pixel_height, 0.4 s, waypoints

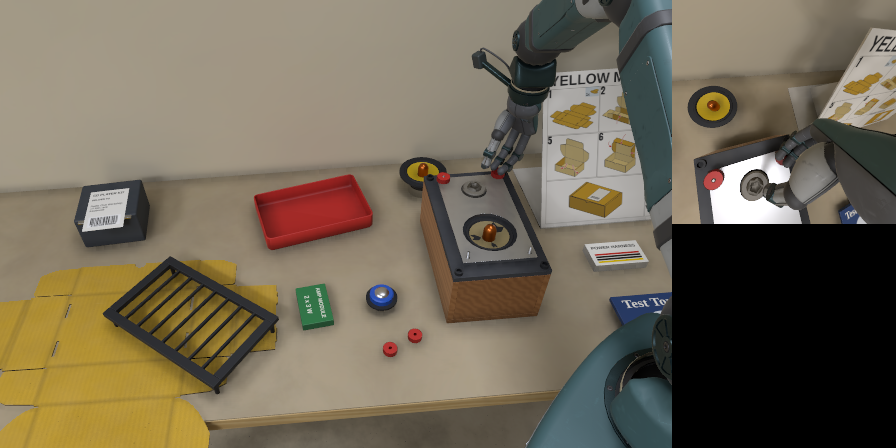R 265 668 845, -47 80 -38, 62 60 51, 34, tips 15 21 124, 23 70 125, 6 70 125. Base. Camera 839, -2 69 72, 100 3 0

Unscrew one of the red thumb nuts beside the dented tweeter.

R502168166500389500509t500500500i501509501m500508502 B500500500
